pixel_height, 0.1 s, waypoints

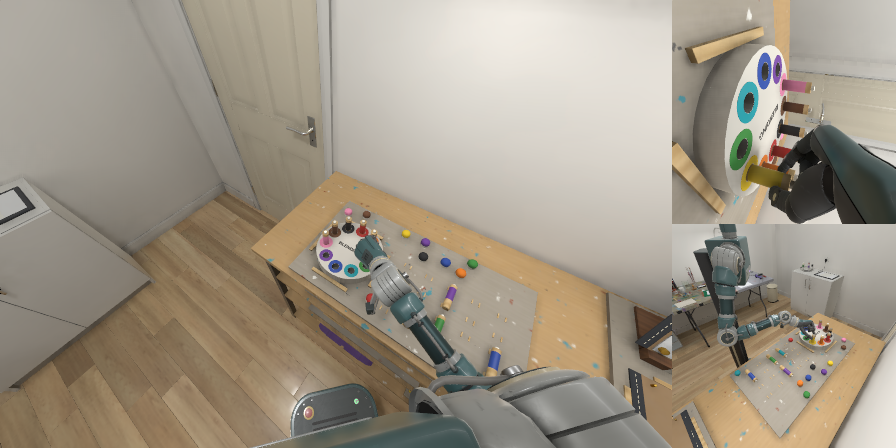R 124 621 398, 46 59 67, -82 -2 58, 8, tips 16 31 124, 16 62 125, 7 45 62, -10 42 56, -22 41 51. Base. Camera 716, 0 78 63, 100 0 0

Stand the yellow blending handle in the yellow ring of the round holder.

R374247095499500500502t500498500i500502500m500500500r501499501l500500500 B500500500
